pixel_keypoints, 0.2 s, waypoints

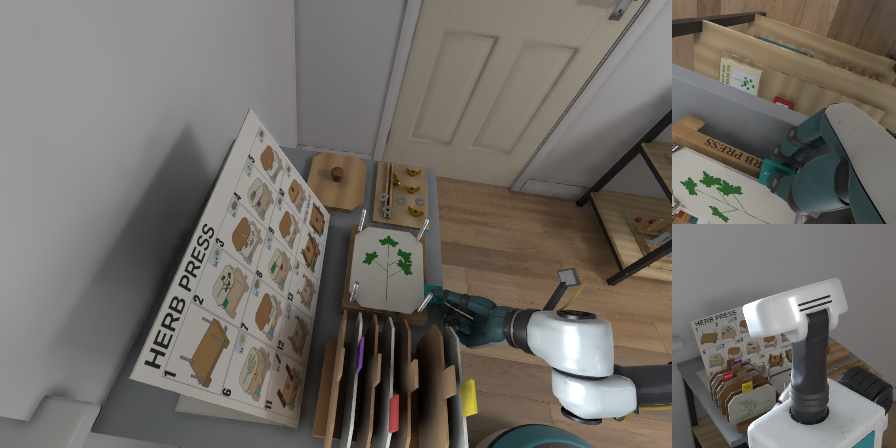R 190 134 620, -82 -35 45, 20 56 80, 0, tips 17 41 124, 24 55 125, 8 53 124, -10 43 56, -22 42 51. Base. Camera 608, 8 -59 -80

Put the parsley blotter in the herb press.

R667653502601603502600609502t500503499i500499500m499499500r500500500l501500500 B500500500
